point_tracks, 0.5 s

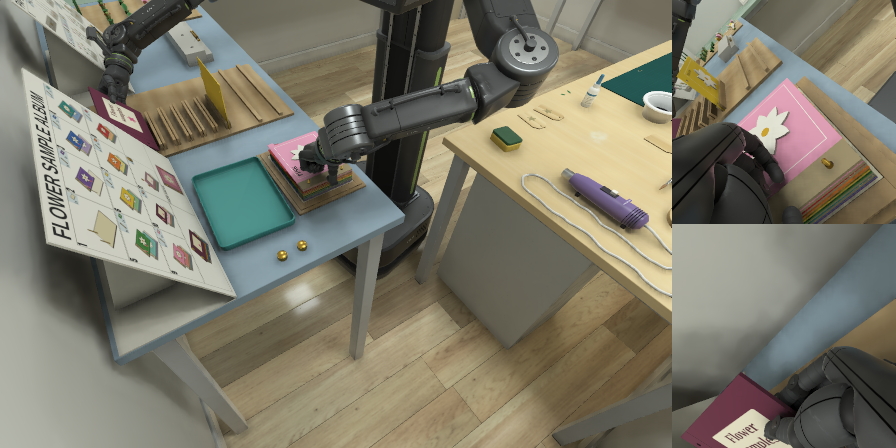R -532 -290 870, 52 64 -57, -62 74 27, 0, tips 13 35 105, 20 44 106, 6 45 105, -9 36 47, -18 35 43. L -25 -99 768, -1 64 77, 55 64 -53, 13, tips 14 -22 90, 14 -57 91, 5 -37 62, -8 -34 55, -17 -33 50. Base. Camera 1368, 1 -64 -77
0: (102.9, 79.8, 0.938)
1: (112.7, 97.5, 0.867)
2: (108.9, 104.4, 0.872)
3: (0.013, 0.035, 0.105)
4: (0.020, 0.044, 0.106)
5: (0.006, 0.045, 0.105)
6: (-0.009, 0.036, 0.047)
7: (-0.018, 0.035, 0.043)
10: (322.2, 127.6, 0.676)
11: (327.5, 180.3, 0.759)
12: (319.1, 171.4, 0.777)
13: (0.014, -0.022, 0.090)
14: (0.014, -0.057, 0.091)
15: (0.005, -0.037, 0.062)
16: (-0.008, -0.034, 0.055)
17: (-0.017, -0.033, 0.050)
base: (0.000, 0.000, 0.000)

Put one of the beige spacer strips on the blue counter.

0: (109.0, 83.6, 0.951)
1: (118.8, 100.0, 0.878)
2: (114.6, 107.8, 0.884)
3: (0.013, 0.032, 0.105)
4: (0.020, 0.047, 0.106)
5: (0.007, 0.048, 0.105)
6: (-0.009, 0.036, 0.046)
10: (322.1, 128.3, 0.678)
11: (327.1, 180.6, 0.761)
12: (319.2, 172.2, 0.778)
13: (0.014, -0.020, 0.090)
14: (0.015, -0.048, 0.091)
16: (-0.008, -0.034, 0.056)
